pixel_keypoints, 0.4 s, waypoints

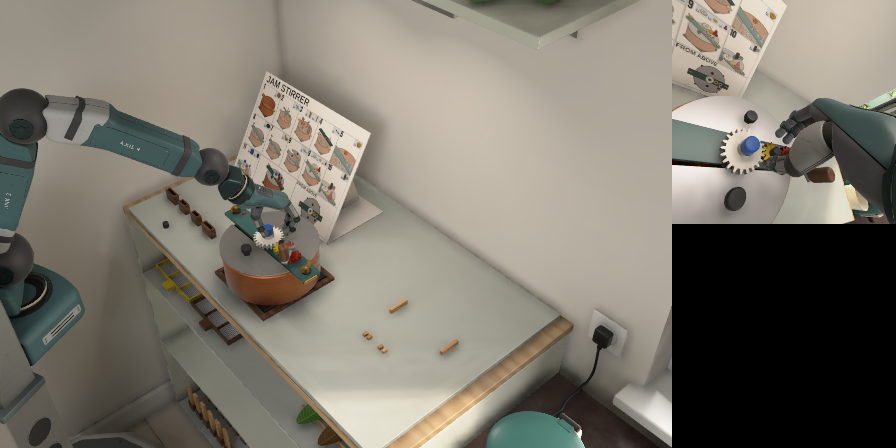R -135 13 1692, 6 77 64, 97 -19 14, 32, tips 15 23 125, 24 70 126, 6 70 125. Base. Camera 1270, -4 -77 -64

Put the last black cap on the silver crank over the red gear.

R379411548374479543398468550t500500500i500501500m500500500
